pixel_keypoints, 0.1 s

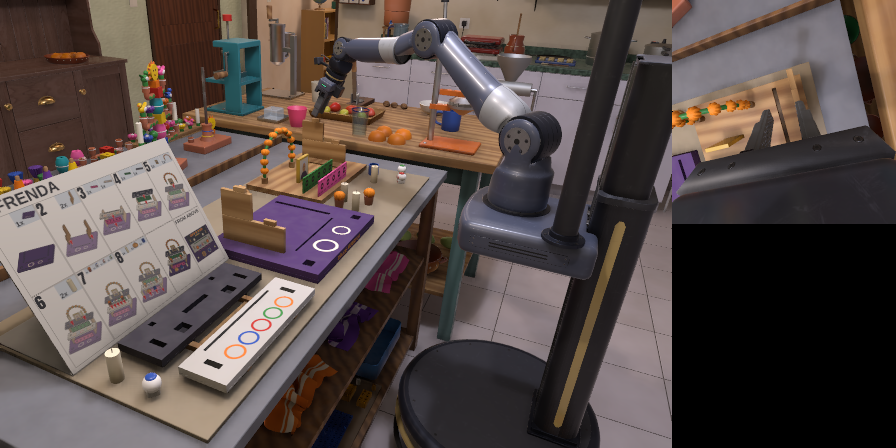R -59 -379 1679, -42 73 55, 41 -39 83, 35. Base. Camera 595, 4 -90 -44

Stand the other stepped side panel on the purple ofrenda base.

R497284513479334513486328513 B500500500
